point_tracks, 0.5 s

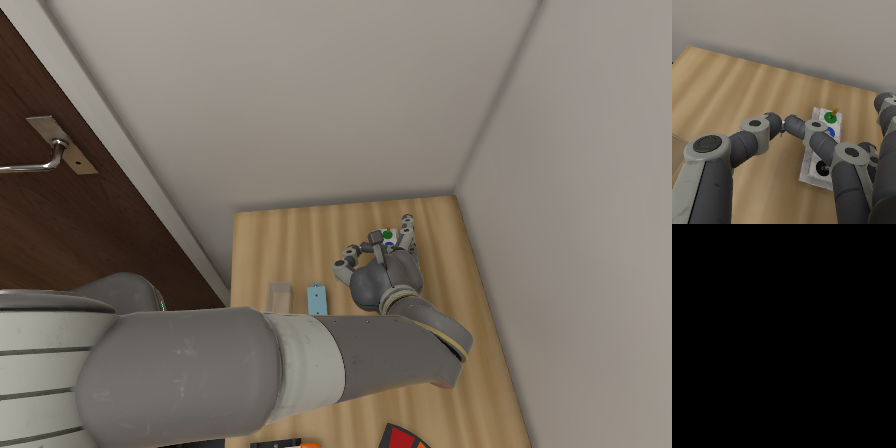R 49 50 726, -23 -36 90, 95 -29 13, 0, tips 0 -14 175, 30 98 175, 0 10 177, -30 96 176. Camera 763, 0 -50 -87
0: (383.5, 281.8, 0.618)
1: (356.0, 251.5, 0.725)
2: (366.3, 248.3, 0.728)
3: (0.000, -0.014, 0.175)
4: (0.030, 0.098, 0.175)
5: (0.000, 0.010, 0.177)
6: (-0.030, 0.096, 0.176)

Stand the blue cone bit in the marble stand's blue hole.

0: (397.7, 266.7, 0.656)
1: (384.4, 236.5, 0.766)
2: (394.8, 236.3, 0.766)
3: (0.000, -0.007, 0.173)
4: (0.030, 0.097, 0.176)
5: (0.000, 0.000, 0.174)
6: (-0.030, 0.095, 0.176)
